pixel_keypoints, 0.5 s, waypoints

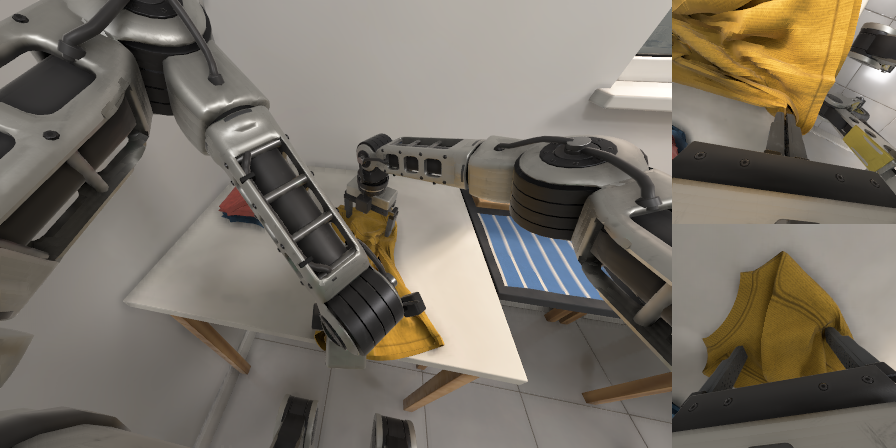R 86 -5 605, 3 66 75, 81 42 -40, 110. L 5 174 390, -8 46 88, -5 88 -47, 2. Base. Camera 438, 0 -71 -70

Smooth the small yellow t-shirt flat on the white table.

R535446504511482503552512505 L517660510508664522508648513
